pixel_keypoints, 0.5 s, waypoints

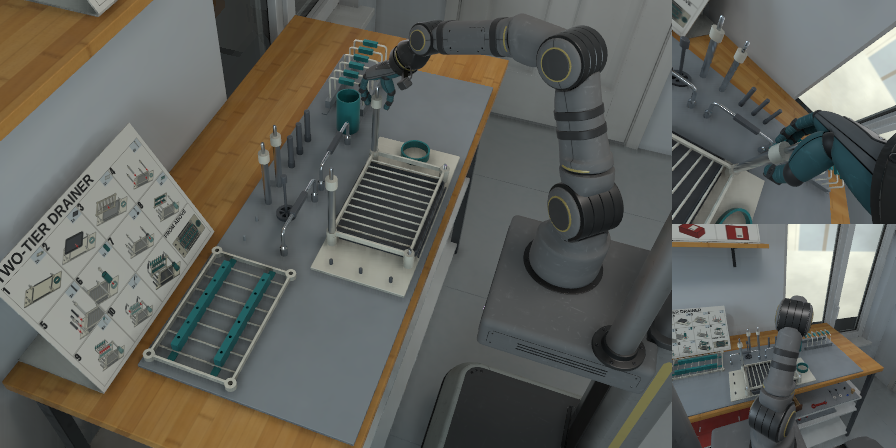R 91 -267 1521, 3 67 74, -84 -38 38, 31, tips 13 17 104, 20 61 105, 6 61 105. Base. Camera 1141, 0 -67 -74

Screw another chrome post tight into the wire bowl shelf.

R542244499548309511531320487t500502500i500499500m500499500 B501500500
